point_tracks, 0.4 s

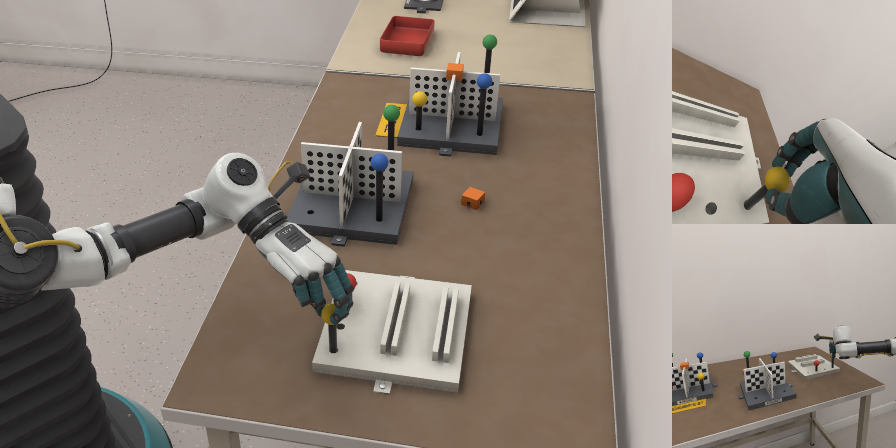R -8 121 1175, 27 88 38, 69 10 -72, 20, tips 15 28 124, 24 63 125, 6 62 126, -10 36 61, -21 40 53. Base. Camera 901, -3 -80 -60
0: (305.1, 233.7, 1.130)
1: (319.9, 306.3, 1.190)
2: (339.3, 311.2, 1.161)
3: (0.015, 0.028, 0.124)
4: (0.024, 0.063, 0.125)
5: (0.006, 0.062, 0.126)
6: (-0.010, 0.036, 0.061)
7: (-0.021, 0.040, 0.053)
base: (0.000, 0.000, 0.000)

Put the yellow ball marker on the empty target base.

0: (298.5, 208.5, 1.121)
1: (318.2, 283.1, 1.176)
2: (331.0, 285.4, 1.159)
3: (0.016, 0.047, 0.118)
4: (0.022, 0.054, 0.122)
5: (0.006, 0.053, 0.122)
6: (-0.010, 0.036, 0.062)
